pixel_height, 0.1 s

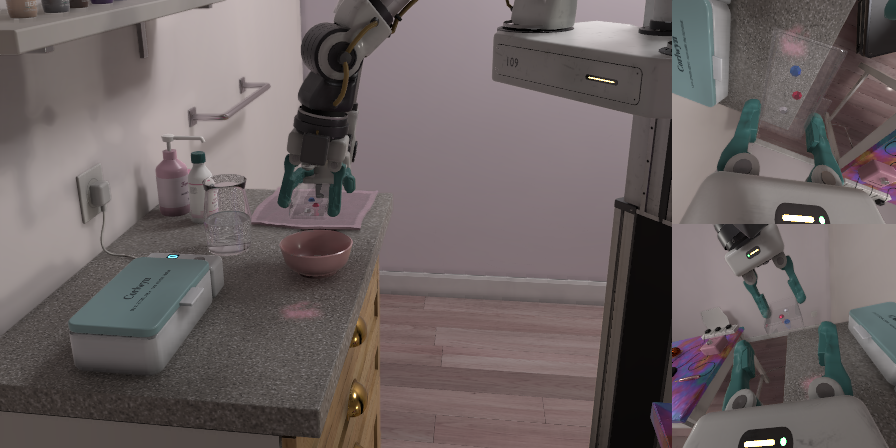R -32 330 1046, -11 0 -99, -99 0 11, 72. L -43 321 940, -18 98 -2, 98 18 -11, 49. Camera 510, -1 35 94, 100 3 0

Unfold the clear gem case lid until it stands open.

R318185179500499500500 L309200189500500500490
